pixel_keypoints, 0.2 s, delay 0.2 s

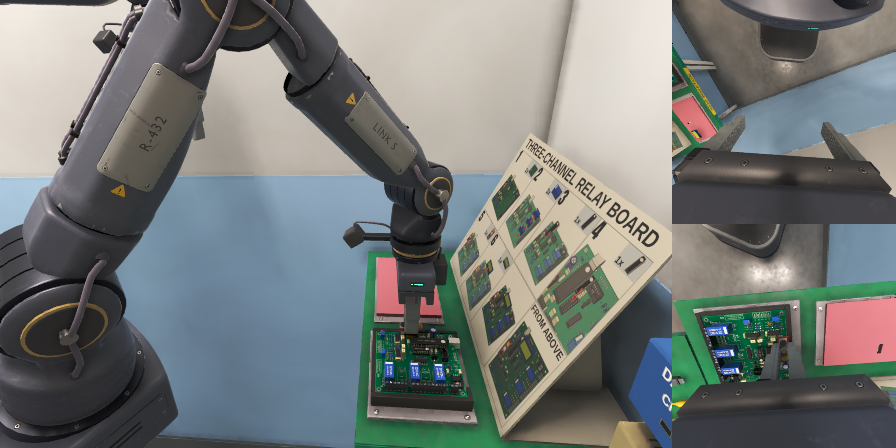R 116 150 619, 4 90 43, 10 -43 90, 10. L -284 -166 704, 4 90 43, -85 -19 49, 110. Base. Camera 460, -4 -90 -43

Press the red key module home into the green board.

R577543501574658490573629511 L324248500317354500365362500
